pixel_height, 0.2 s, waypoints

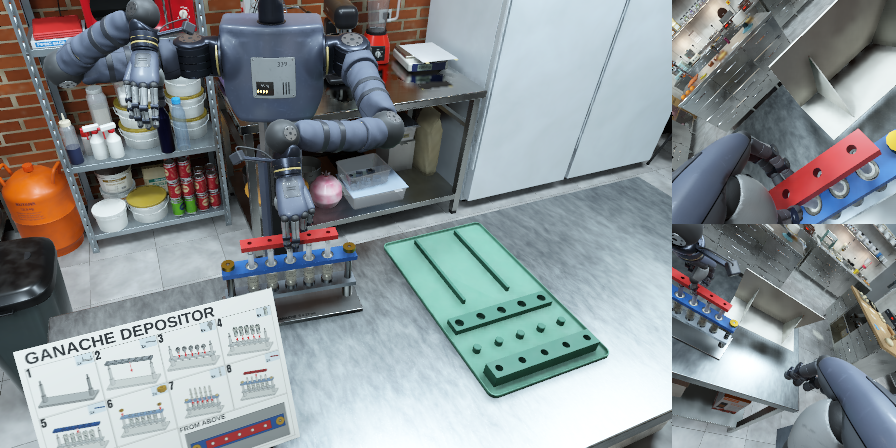R -410 513 1101, 0 100 0, 9 0 -100, 96, tips 15 -12 123, 21 106 124, 4 106 125, -13 107 122, -28 104 102. L -87 694 860, 2 100 1, -26 -1 97, 24, tips 15 -26 124, 23 -65 125, 7 -65 125, -10 -43 56, -22 -42 51. Base. Camera 914, 1 60 80, 100 -2 0

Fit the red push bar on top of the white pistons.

R157111401t500500500 L288238217500500500485t503474491i498513496m499513495r500500500l500500500 B500500500
